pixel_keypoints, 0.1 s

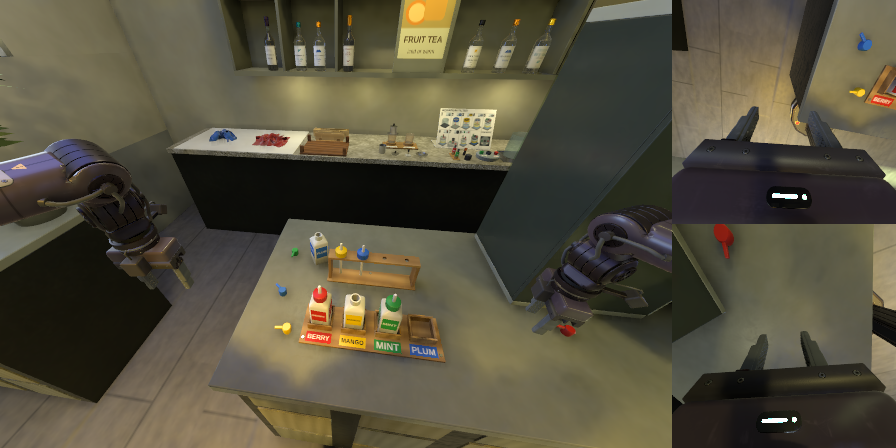R 484 229 542, -1 78 63, -36 58 -73, 47. L -379 133 512, 0 78 63, 100 -1 0, 72. Base. Camera 646, 0 -78 -63

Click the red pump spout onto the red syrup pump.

R748604518709629516721666515 L306529500 B500500500
